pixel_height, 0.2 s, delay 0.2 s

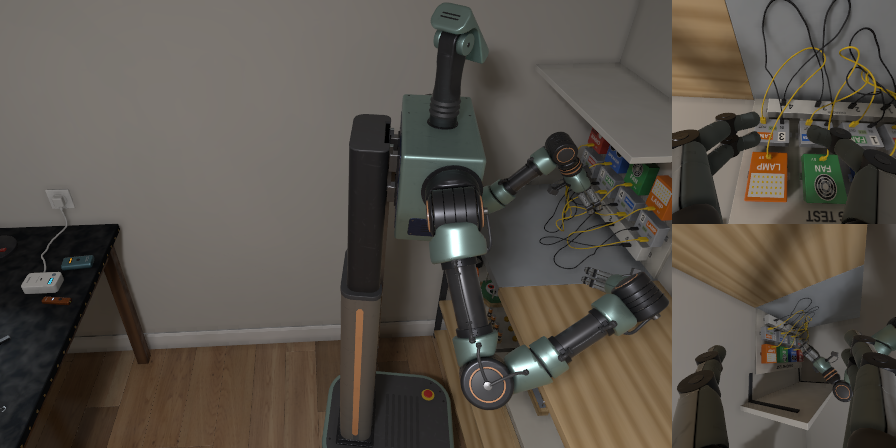R 640 810 843, 38 57 73, -89 0 46, 126, tips 0 -75 146, 12 74 147, -12 74 147. L 748 878 1260, 58 82 4, -6 0 100, 47, tips 0 32 133, 12 -32 135, -12 -32 135. Base. Camera 1096, 0 60 80, 100 0 0

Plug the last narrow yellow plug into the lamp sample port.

R621284286500500500500t500500500i500500500m500500500 L571195234500500496512t500506504i500494503m500494503 B500500500
